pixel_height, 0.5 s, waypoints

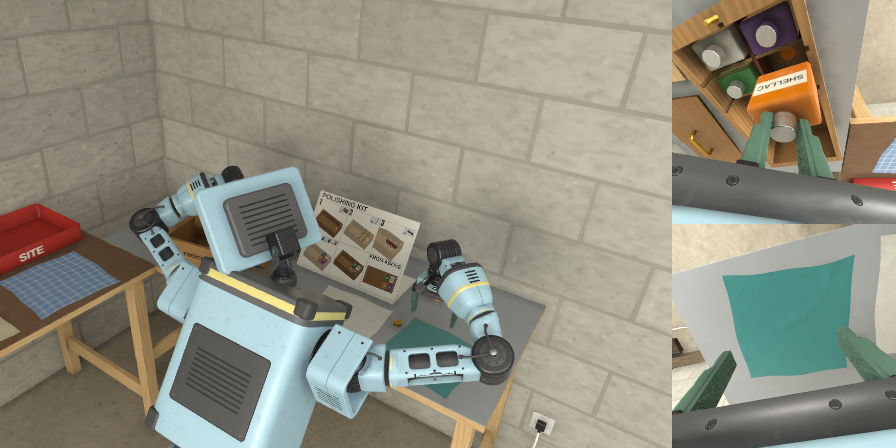R 331 944 1220, 1 100 0, -84 0 54, 110. L -334 926 1674, -19 94 28, -83 0 -56, 26. Base. Camera 1137, 3 48 88, 100 -6 0

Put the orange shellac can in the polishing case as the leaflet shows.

R432314193500499501500 L225221208500500500474 B500500500
